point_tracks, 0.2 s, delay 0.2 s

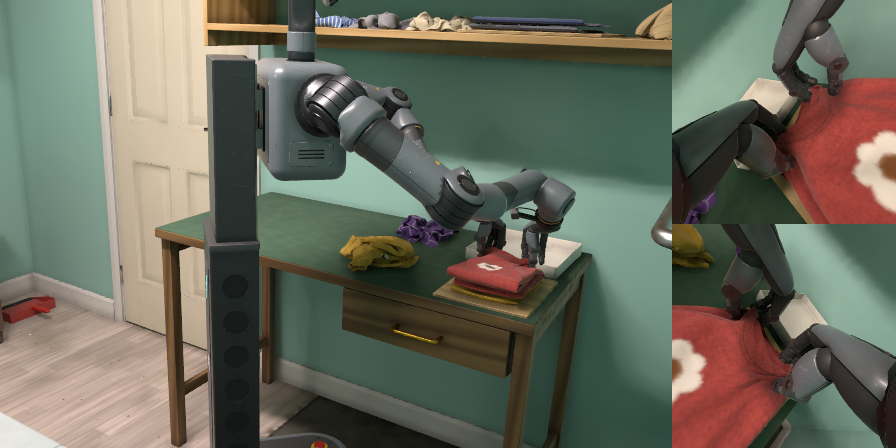R 489 95 1676, -2 96 29, 9 -29 95, 17, tips 17 29 124, 25 63 125, 6 62 125, -14 63 121. L 396 77 1734, -3 95 30, -87 13 -48, 16, tips 16 -30 124, 25 -63 124, 6 -63 125, -14 -61 121. Base. Camera 637, 3 -96 -29
0: (534.7, 215.1, 1.641)
1: (531.0, 263.5, 1.659)
2: (528.2, 258.4, 1.694)
3: (0.017, 0.029, 0.124)
4: (0.025, 0.063, 0.125)
5: (0.006, 0.062, 0.125)
6: (-0.014, 0.063, 0.121)
10: (491.7, 208.4, 1.699)
11: (482.0, 253.8, 1.726)
12: (492.6, 251.7, 1.743)
13: (0.016, -0.030, 0.124)
14: (0.025, -0.063, 0.124)
15: (0.006, -0.063, 0.125)
16: (-0.014, -0.061, 0.121)
base: (0.000, 0.000, 0.000)

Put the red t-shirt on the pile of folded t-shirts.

0: (535.0, 213.9, 1.647)
1: (531.7, 262.8, 1.660)
2: (528.1, 256.4, 1.704)
3: (0.017, 0.024, 0.124)
4: (0.026, 0.070, 0.125)
5: (0.006, 0.069, 0.125)
6: (-0.015, 0.070, 0.121)
10: (493.0, 207.2, 1.703)
11: (481.4, 252.9, 1.727)
12: (495.6, 250.1, 1.750)
13: (0.017, -0.023, 0.124)
14: (0.026, -0.070, 0.124)
15: (0.006, -0.070, 0.124)
16: (-0.015, -0.070, 0.121)
